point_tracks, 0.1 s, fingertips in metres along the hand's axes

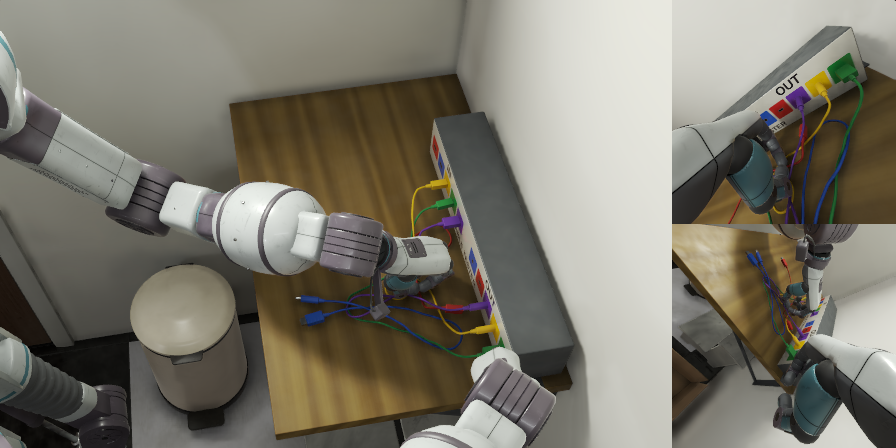R 263 270 1174, 47 59 66, -17 -67 72, 5, tips 24 40 133, 26 77 135, 9 54 93. L 139 108 1402, 1 46 89, -92 36 -18, 0, tips 24 -49 134, 28 -66 136, 9 -53 88. Base. Camera 1205, -1 -59 -81
0: (489.9, 372.8, 1.095)
1: (521.9, 419.7, 1.165)
2: (516.2, 405.1, 1.183)
3 thumb: (0.024, 0.040, 0.133)
4 index: (0.026, 0.077, 0.135)
5 middle: (0.009, 0.054, 0.093)
10: (422.7, 256.5, 1.295)
11: (411.4, 288.4, 1.400)
12: (421.9, 284.0, 1.404)
13 thumb: (0.024, -0.049, 0.134)
14 index: (0.028, -0.066, 0.136)
15 middle: (0.009, -0.053, 0.088)
base: (0.000, 0.000, 0.000)

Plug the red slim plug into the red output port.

0: (489.9, 372.8, 1.095)
1: (522.0, 419.7, 1.165)
2: (516.2, 405.1, 1.183)
10: (422.8, 256.5, 1.295)
11: (411.4, 288.4, 1.400)
12: (421.9, 284.0, 1.404)
13 thumb: (0.025, -0.057, 0.130)
14 index: (0.029, -0.057, 0.132)
15 middle: (0.009, -0.053, 0.085)
